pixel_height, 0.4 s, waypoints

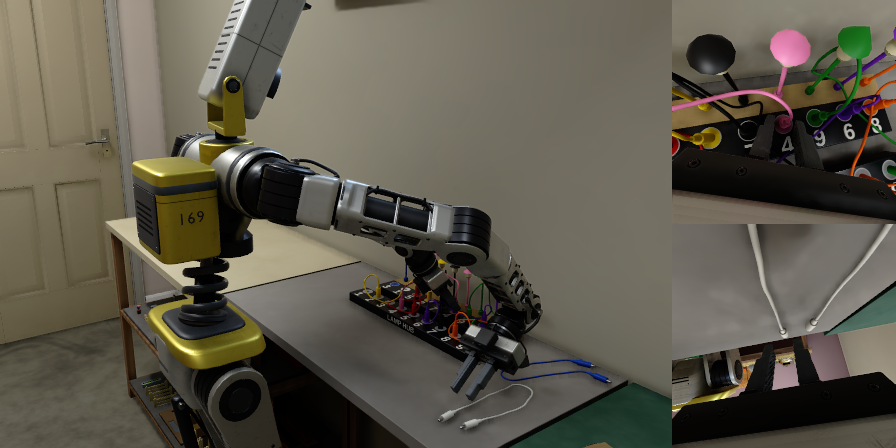R 235 600 1009, -62 58 -53, 65 0 -76, 25. L 284 596 1399, 56 82 11, 21 -1 -98, 25. Base. Camera 643, 0 27 96, 100 1 0

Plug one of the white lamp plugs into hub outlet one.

R451401029500501500500 L451303046 B500500500
